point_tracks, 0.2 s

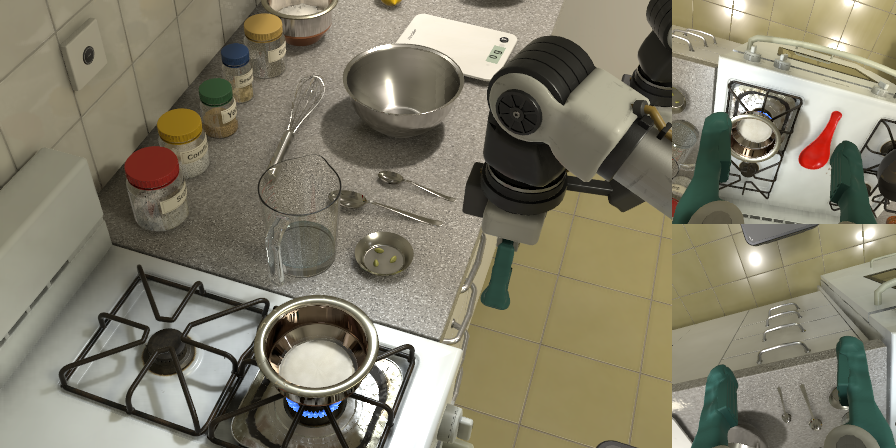R 390 -96 1054, 1 70 72, -36 67 -64, 72. L 157 34 751, 2 70 72, -36 67 -65, 72. Camera 939, -1 -70 -72
0: (664.3, 70.6, 0.968)
1: (643.0, 126.6, 1.084)
2: (634.2, 170.6, 1.024)
10: (526.0, 162.4, 0.665)
11: (494.3, 297.4, 0.721)
12: (517.1, 226.7, 0.781)

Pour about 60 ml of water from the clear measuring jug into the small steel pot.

0: (660.2, 85.7, 0.983)
1: (639.5, 139.3, 1.099)
2: (630.6, 183.4, 1.040)
10: (523.2, 181.7, 0.680)
11: (492.2, 312.5, 0.736)
12: (514.6, 242.0, 0.795)
